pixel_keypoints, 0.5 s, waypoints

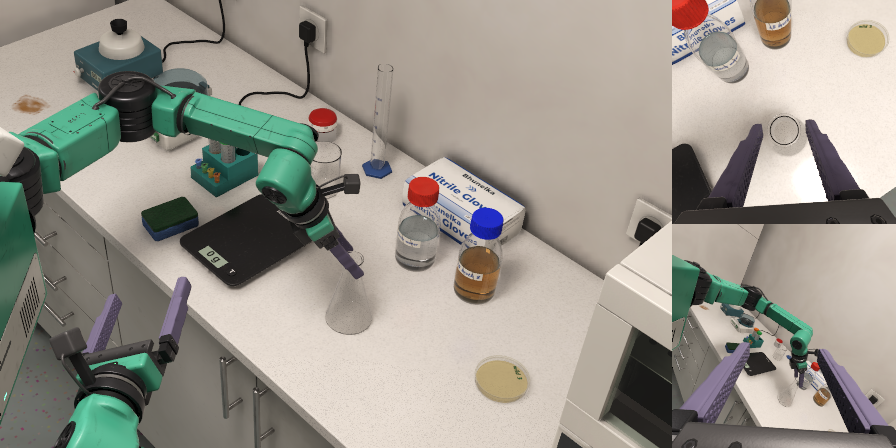R -217 85 1090, 7 -60 79, 93 -24 -27, 80. L 25 59 1582, 46 56 69, 28 65 -71, 50. Camera 2145, 4 -75 -66

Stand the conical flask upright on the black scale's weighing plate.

R286721500 L482504509522584509510542508
